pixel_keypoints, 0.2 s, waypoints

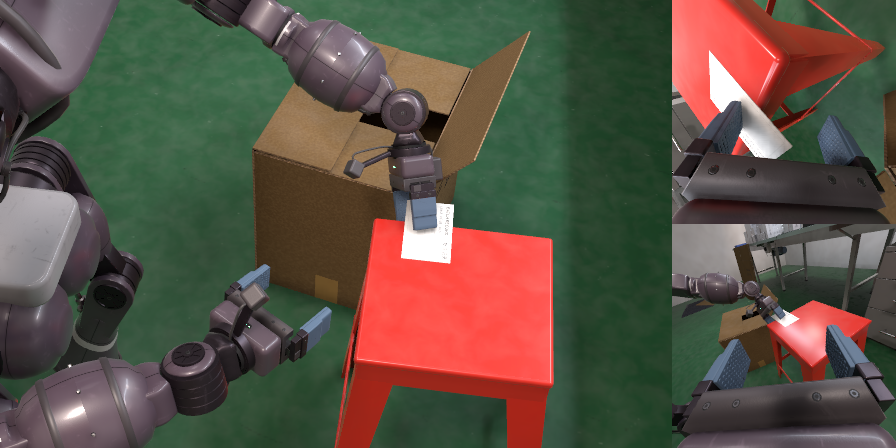R -58 99 1437, 64 -49 59, 76 50 -41, 94. L 130 -11 1823, 11 98 16, -20 -14 97, 94. Camera 1760, 3 -68 -73

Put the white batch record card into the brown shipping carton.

R390691500 L571379500569481499587494501
